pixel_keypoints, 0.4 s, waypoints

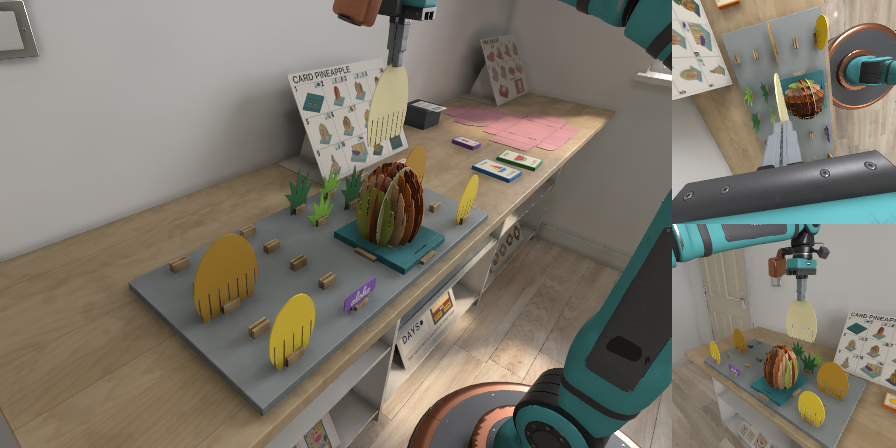R 111 -308 776, -6 84 54, 75 39 -53, 1. Camera 520, 6 -84 -53

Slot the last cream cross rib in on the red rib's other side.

R576156431561270434568272437
